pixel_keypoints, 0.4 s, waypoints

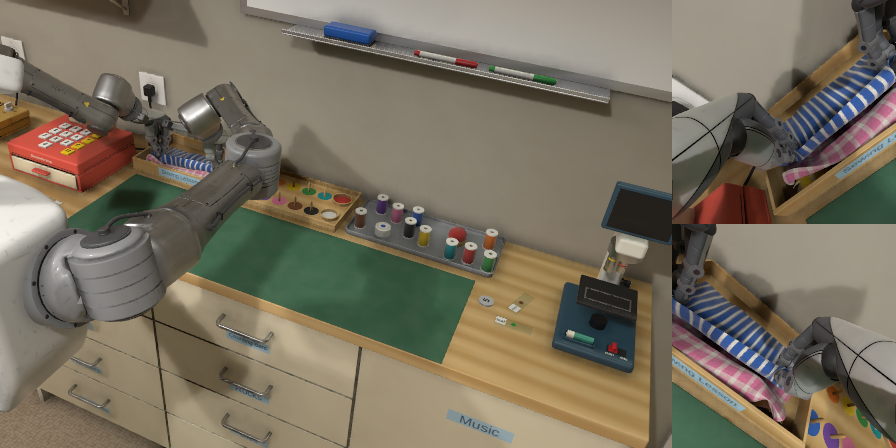R -303 -144 1603, -5 80 59, 31 -55 77, 0, tips 19 49 131, 24 62 136, 6 57 134, -11 56 131. L -473 -196 1659, -5 80 59, -50 50 -71, 0, tips 17 -45 135, 28 -56 136, 7 -57 136, -11 -53 131. Base. Camera 851, 7 -82 -56

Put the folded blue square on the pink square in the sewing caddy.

R380354499379423492386410504t496481504i501508500m500513502r500514500 L319329500318395492329386504t498515499i497485499m500486498r500483500 B500500500
